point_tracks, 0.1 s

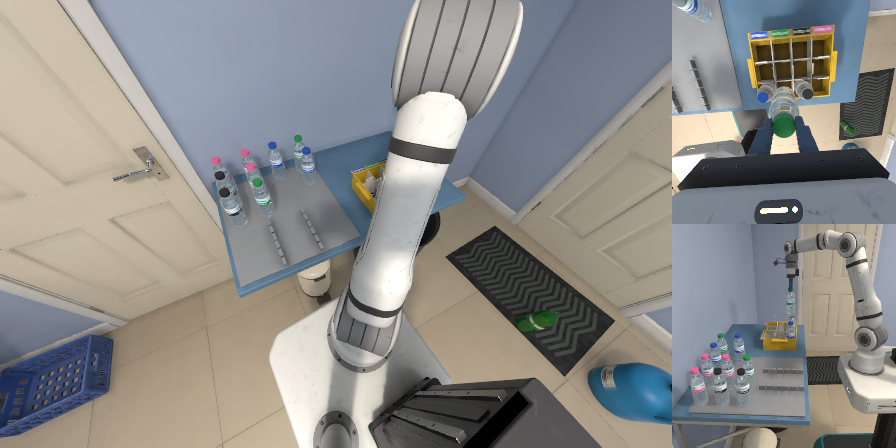R 231 -293 636, 0 59 81, 89 -36 27, 30. Base. Camera 692, 0 -60 -80
0: (431.2, 71.9, 0.539)
1: (409.2, 122.0, 0.629)
2: (423.4, 117.7, 0.643)
base: (0.000, 0.000, 0.000)

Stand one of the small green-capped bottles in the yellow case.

0: (426.0, 93.8, 0.578)
1: (407.7, 137.5, 0.670)
2: (417.9, 134.2, 0.680)
